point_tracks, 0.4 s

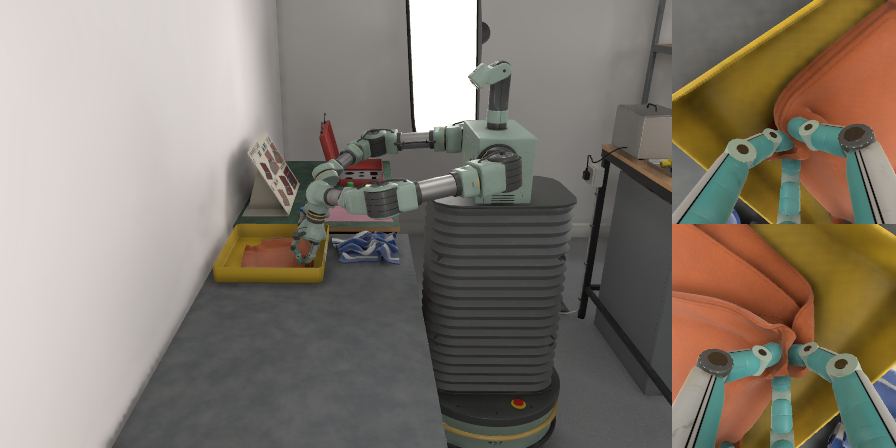R -92 48 2066, -24 90 36, 97 24 5, 4, tips 0 -10 144, 5 5 145, -12 4 143. L -101 122 1880, -23 90 37, -97 -23 -4, 14, tips 0 13 144, -7 -1 143, -24 -5 144. Base. Camera 1542, -2 -93 -37
0: (316.9, 206.0, 2.022)
1: (306.0, 235.6, 2.066)
2: (312.5, 237.2, 2.067)
3: (0.000, -0.010, 0.144)
4: (0.005, 0.005, 0.145)
5: (-0.012, 0.004, 0.143)
10: (311.9, 227.5, 1.836)
11: (299.0, 259.2, 1.880)
12: (309.0, 261.6, 1.881)
13: (0.000, 0.013, 0.144)
14: (-0.007, -0.001, 0.143)
15: (-0.024, -0.005, 0.144)
base: (0.000, 0.000, 0.000)

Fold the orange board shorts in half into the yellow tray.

0: (317.0, 206.4, 2.024)
1: (306.9, 236.2, 2.068)
2: (312.3, 237.5, 2.069)
3: (0.000, -0.010, 0.142)
4: (0.001, 0.000, 0.139)
5: (-0.007, 0.005, 0.140)
10: (311.9, 228.1, 1.836)
11: (301.2, 260.4, 1.880)
12: (307.2, 261.8, 1.880)
13: (0.000, 0.012, 0.141)
14: (-0.003, 0.002, 0.139)
15: (-0.011, -0.006, 0.140)
